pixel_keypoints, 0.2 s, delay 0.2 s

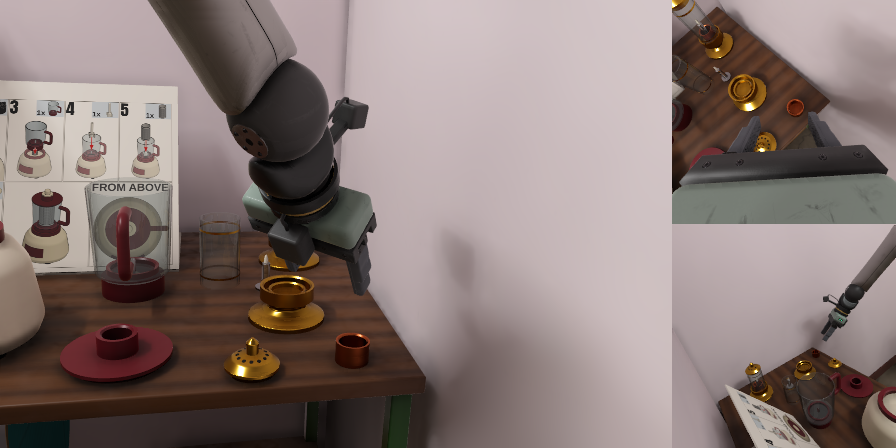R -9 47 647, 15 60 79, 88 28 -38, 68. Camera 1106, 5 -96 -29

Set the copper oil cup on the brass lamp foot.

R480511625490606591545643565
